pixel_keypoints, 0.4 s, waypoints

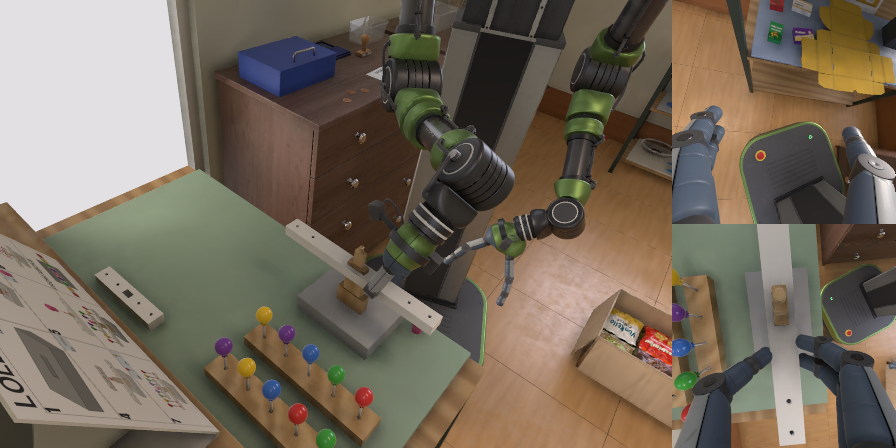R 74 96 727, -28 56 78, 65 -48 58, 24, tips 0 -20 144, 12 21 146, -12 20 146. L 325 127 1060, -53 81 27, -74 -59 32, 126, tips 0 75 145, 12 -74 147, -12 -74 147. Base. Camera 1455, 10 -75 -65

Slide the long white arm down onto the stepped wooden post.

R571554535536616537546601525t500520492i500481492m500481493 L669519500 B500500500
